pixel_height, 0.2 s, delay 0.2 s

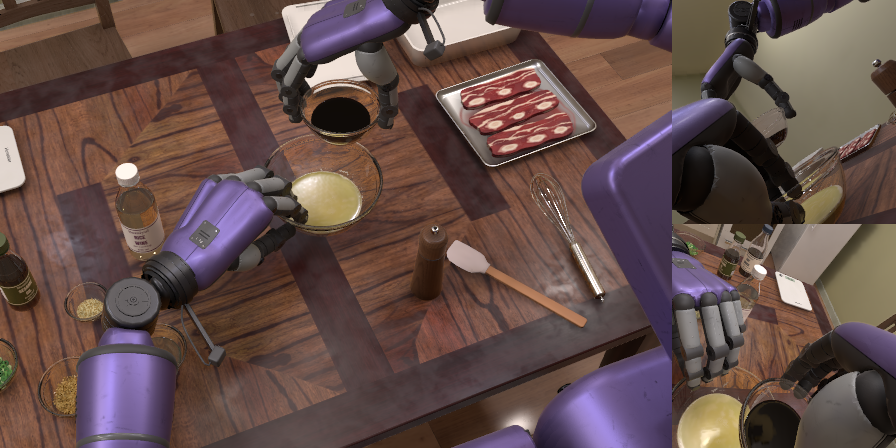R 12 1088 1052, 2 100 -3, -99 3 17, 126, tips 27 7 218, 37 158 219, 7 160 219, -22 155 213, -46 152 192. L -76 1219 915, 47 67 57, -42 74 -52, 3, tips 26 -66 217, 37 -97 220, 7 -93 219, -22 -104 213, -48 -93 191. Camera 1306, 0 80 60, 100 0 0

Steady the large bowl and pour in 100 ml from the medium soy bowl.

R336119168503499502485t500517501i500490500m500493500r500500500l499506498 L288222087500500500497t501491498i499507498m500503499r500502499l500501500
